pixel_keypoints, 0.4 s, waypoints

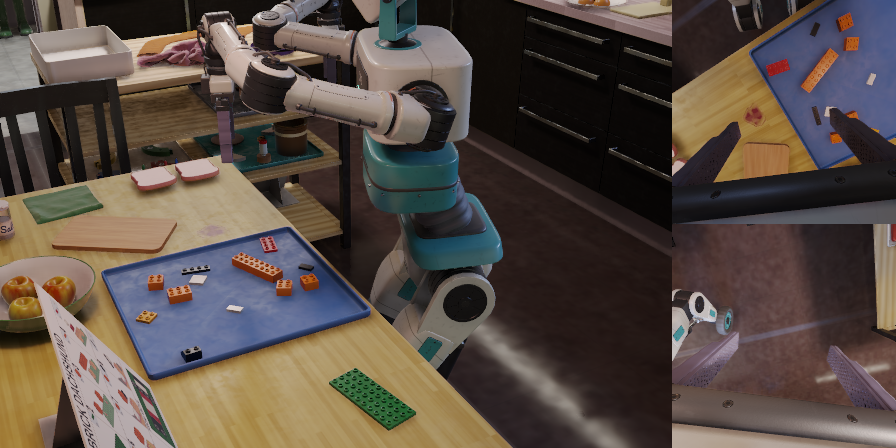R -18 -417 2335, 2 89 46, -9 -46 89, 128. L -237 -173 1765, 2 89 46, 9 46 -88, 128. Base. Camera 1682, -2 -89 -46

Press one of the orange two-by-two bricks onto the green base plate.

R492224500 L373334493376426503378397484 B500500500
